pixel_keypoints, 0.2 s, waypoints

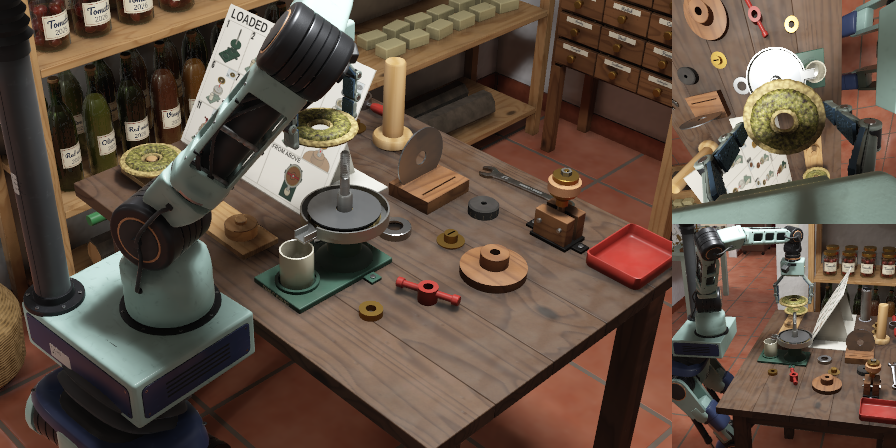R -24 -157 1676, -1 82 57, -68 42 -60, 123. Base. Camera 1059, 0 -83 -56

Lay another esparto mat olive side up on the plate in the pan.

R506268492533347490477390494 B499500500
